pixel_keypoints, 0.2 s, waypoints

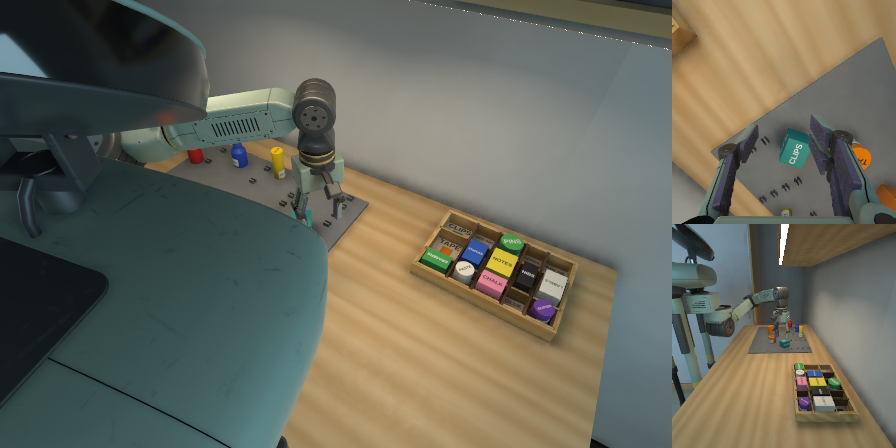R -33 -16 811, 0 70 72, -92 28 -27, 64. Base. Camera 677, 0 -70 -71

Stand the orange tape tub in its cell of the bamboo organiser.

R454413512478478507439489514 B500500500
